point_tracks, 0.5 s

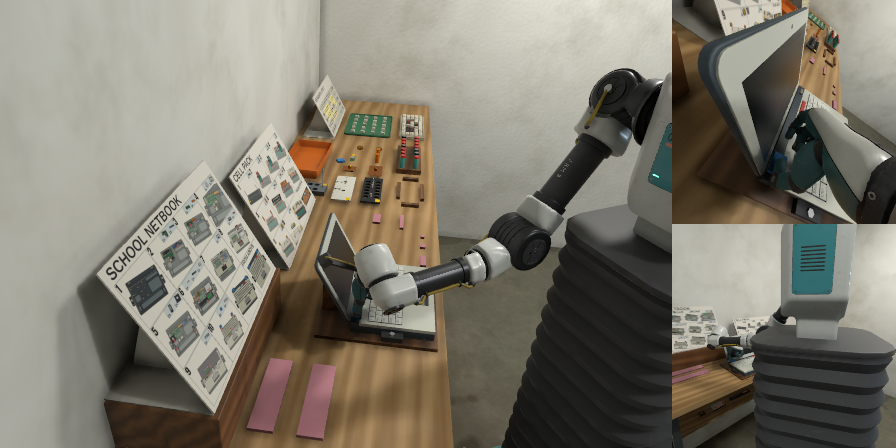R 49 191 1196, -14 85 51, 13 -49 86, 20, tips 17 22 106, 17 71 108, 7 43 74, -10 40 66, -22 39 59. Base. Camera 810, 3 -87 -50
0: (365.0, 263.3, 1.136)
1: (355.4, 310.5, 1.179)
2: (357.0, 299.8, 1.214)
3: (0.017, 0.022, 0.106)
4: (0.017, 0.071, 0.108)
5: (0.007, 0.043, 0.074)
6: (-0.010, 0.040, 0.066)
7: (-0.022, 0.039, 0.059)
base: (0.000, 0.000, 0.000)

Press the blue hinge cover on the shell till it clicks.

0: (364.2, 269.6, 1.144)
1: (355.1, 316.4, 1.187)
2: (356.8, 305.5, 1.222)
3: (0.017, 0.022, 0.107)
7: (-0.022, 0.039, 0.060)
base: (0.000, 0.000, 0.001)
